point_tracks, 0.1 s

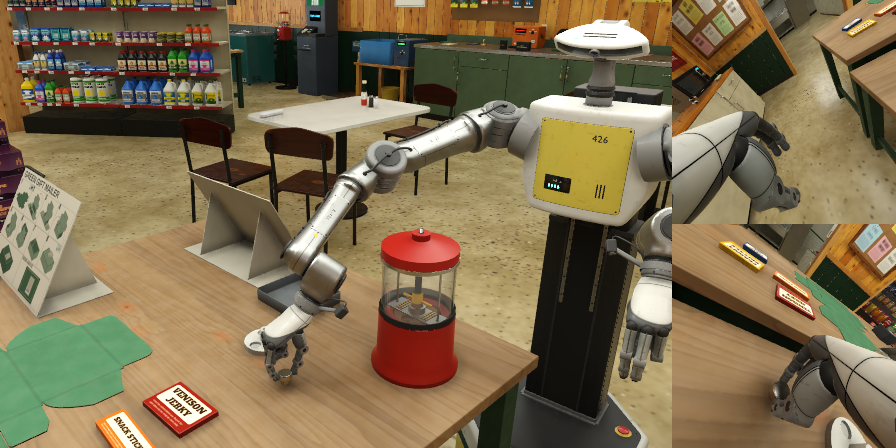R -111 322 1249, 1 93 38, -90 17 -40, 13, tips 15 30 134, 17 72 135, 7 48 68, -11 47 60. L 512 237 994, 1 93 37, 49 -32 81, 56, tips 13 -15 134, 26 -87 135, 7 -87 135, -11 -43 72. Base. Camera 794, 0 -93 -37
0: (281.9, 323.5, 1.203)
1: (291.3, 368.9, 1.255)
2: (276.9, 373.0, 1.242)
3: (0.015, 0.030, 0.134)
4: (0.017, 0.072, 0.135)
5: (0.007, 0.048, 0.068)
6: (-0.011, 0.047, 0.060)
10: (644.5, 298.7, 0.949)
11: (632.8, 348.8, 1.024)
12: (629.4, 371.5, 0.963)
13: (0.013, -0.015, 0.134)
14: (0.026, -0.087, 0.135)
15: (0.007, -0.087, 0.135)
16: (-0.011, -0.043, 0.072)
base: (0.000, 0.000, 0.000)

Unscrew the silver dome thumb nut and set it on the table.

0: (282.4, 326.6, 1.206)
1: (288.5, 372.7, 1.255)
2: (279.9, 375.1, 1.247)
3: (0.016, 0.047, 0.129)
4: (0.019, 0.055, 0.130)
6: (-0.011, 0.046, 0.060)
10: (644.6, 298.8, 0.949)
11: (632.7, 348.9, 1.024)
12: (629.3, 371.5, 0.963)
14: (0.026, -0.086, 0.135)
16: (-0.011, -0.044, 0.071)
